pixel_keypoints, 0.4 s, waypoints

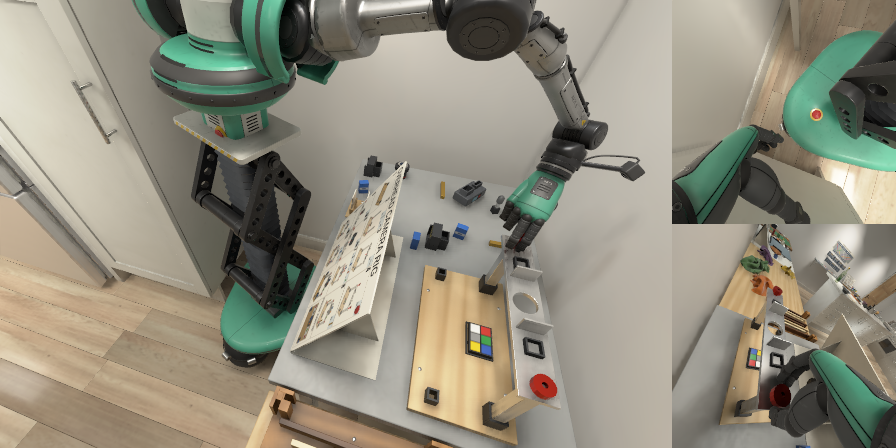R 387 29 642, -2 69 72, -66 53 -53, 36, tips 15 22 124, 24 72 125, 6 72 125, -10 40 64, -21 39 58. L -409 -28 1363, -48 85 22, -63 -16 -76, 96, tips 15 12 123, 21 -106 124, 4 -106 125, -13 -107 122, -28 -104 102. Base. Camera 1484, 3 -70 -72

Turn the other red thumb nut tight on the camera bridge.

R711452499676505502689531495t500500500i500500500m500500500r500500501l500500502 L419454500t500500500i500500500m500500500 B500500500
